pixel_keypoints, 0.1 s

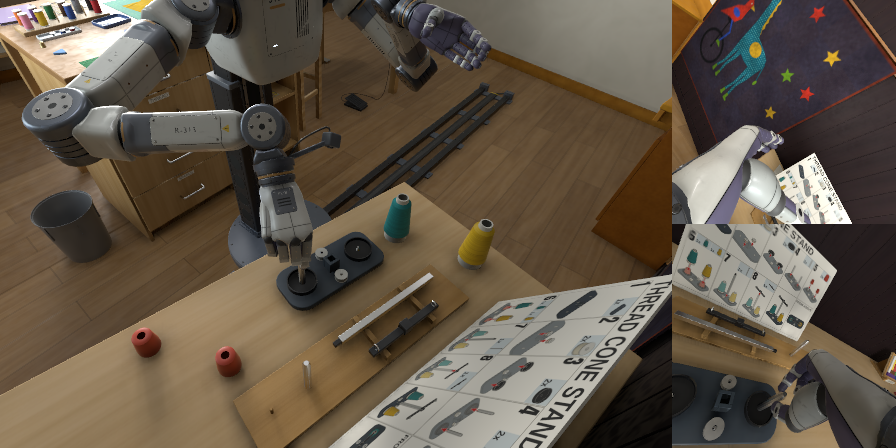R -62 59 641, 1 73 68, 29 65 -70, 7, tips 15 31 124, 16 60 125, 6 44 70, -10 41 62, -22 41 56. L 219 -336 675, -4 74 -67, -97 -19 -15, 96, tips 15 12 123, 21 -106 124, 4 -106 125, -13 -107 122, -28 -104 102. Base. Camera 601, 2 -69 -73

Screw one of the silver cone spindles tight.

R458470499462542496465555502t490504500i509496500m500500500r500500500l501500499 L607192500 B500500500
